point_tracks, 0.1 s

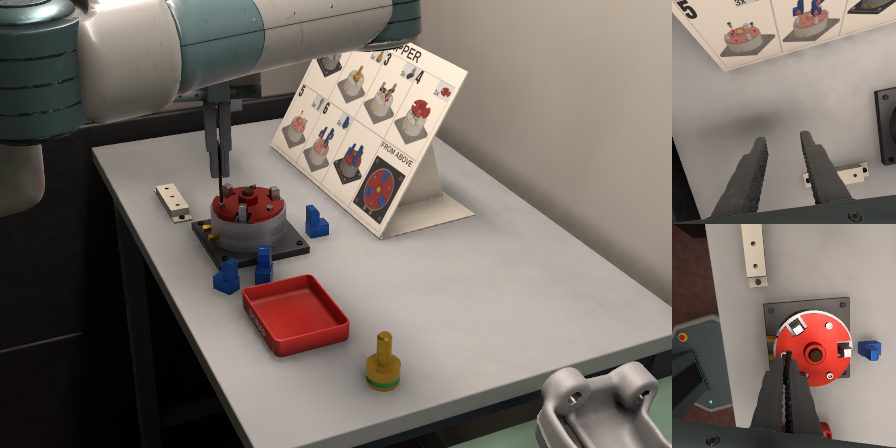R -178 -86 1398, -2 88 47, 98 -8 18, 4. L -188 -223 1631, -1 88 48, 36 45 -82, 39. Base. Camera 735, 1 -88 -48
0: (215.1, 92.7, 1.341)
1: (210.7, 167.5, 1.396)
2: (226.6, 166.4, 1.401)
10: (227.0, 32.7, 1.574)
11: (234.4, 104.1, 1.607)
12: (225.5, 93.0, 1.655)
base: (0.000, 0.000, 0.000)

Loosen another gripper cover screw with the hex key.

0: (215.1, 92.7, 1.341)
1: (213.1, 168.3, 1.394)
2: (224.8, 165.5, 1.403)
10: (227.0, 32.8, 1.574)
11: (234.5, 104.1, 1.607)
12: (225.6, 93.0, 1.655)
